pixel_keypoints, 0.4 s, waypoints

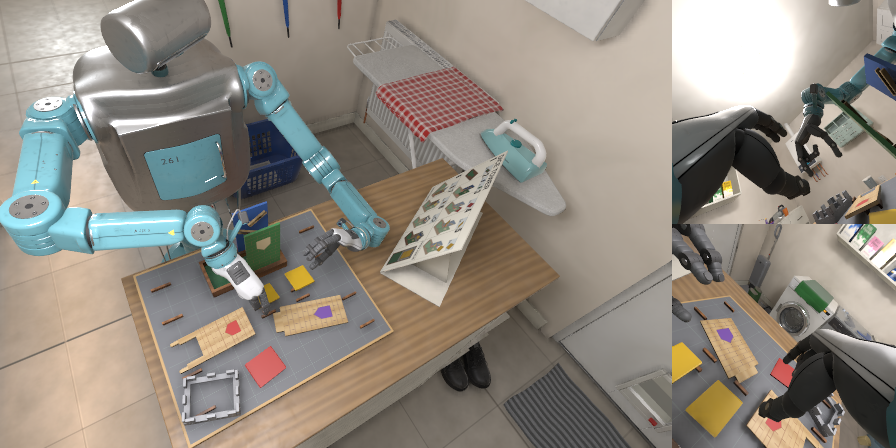R -188 169 869, -3 54 84, 65 65 -40, 46, tips 15 5 124, 15 89 125, 6 43 75. L -59 87 927, -76 61 -21, 8 41 91, 74, tips 15 -3 124, 21 -92 126, 4 -93 125. Base. Camera 1814, 12 -60 -79

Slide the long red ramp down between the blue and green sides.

R412646487418653490432680495t500511500i500490500m500500498 L500510490466564471459548507t500482500i500516500m500520500 B500500500
